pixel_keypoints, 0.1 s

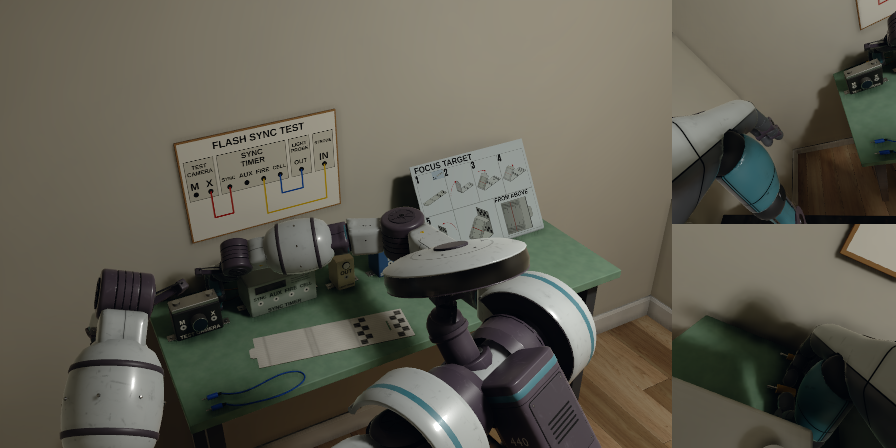R -354 235 1955, -13 89 43, -37 -44 82, 0, tips 25 42 130, 27 73 132, 9 53 90. L -390 260 1261, 6 86 50, 72 31 -62, 119, tips 22 14 152, 30 -130 154, 6 -130 154. Base. Camera 1162, -6 -86 -50

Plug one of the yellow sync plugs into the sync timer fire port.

R380566500380624497377615503t499492504i498509504m500501503 L278629500 B500500500
